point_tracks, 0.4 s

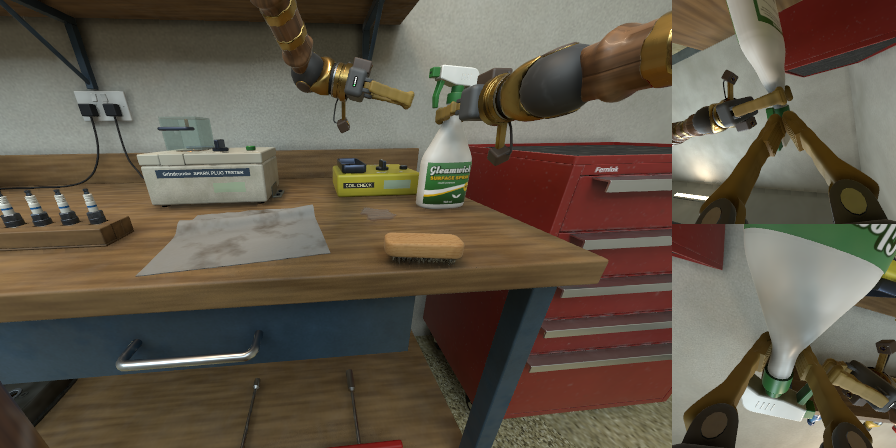R 233 -218 468, -12 -27 96, -99 5 -11, 23. L 143 -253 473, 96 29 -4, 15 -35 92, 0. Camera 1020, -1 -93 -37
0: (497.5, 100.4, 0.353)
1: (460.5, 114.5, 0.470)
2: (440.3, 114.5, 0.465)
10: (348.6, 83.1, 0.478)
11: (404.3, 99.6, 0.483)
12: (405.6, 98.2, 0.464)

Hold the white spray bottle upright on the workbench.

0: (500.6, 86.4, 0.347)
1: (460.4, 104.1, 0.463)
2: (443.9, 104.0, 0.459)
10: (348.6, 83.1, 0.478)
11: (404.4, 99.6, 0.483)
12: (405.7, 98.2, 0.464)
